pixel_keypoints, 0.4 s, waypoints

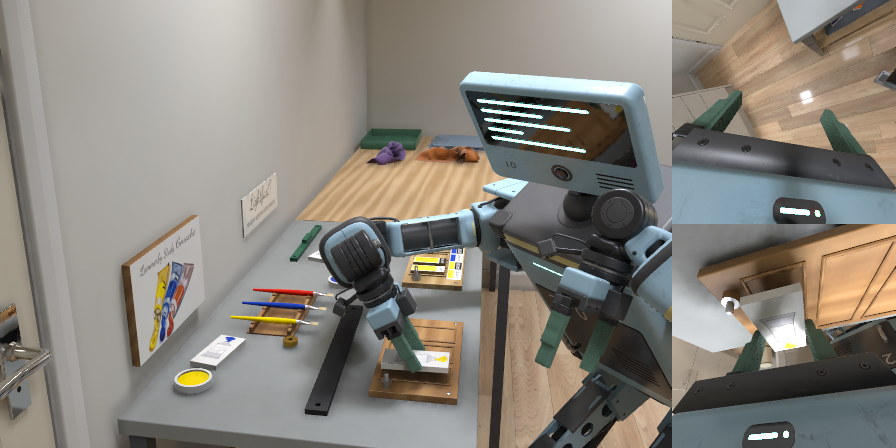R 140 231 1234, 51 85 16, 21 -30 93, 55. L 318 186 961, -34 94 9, 72 20 66, 110. Base. Camera 644, -1 -95 -30

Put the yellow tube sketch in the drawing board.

R545612502576711504580683499 L762579500 B500500500
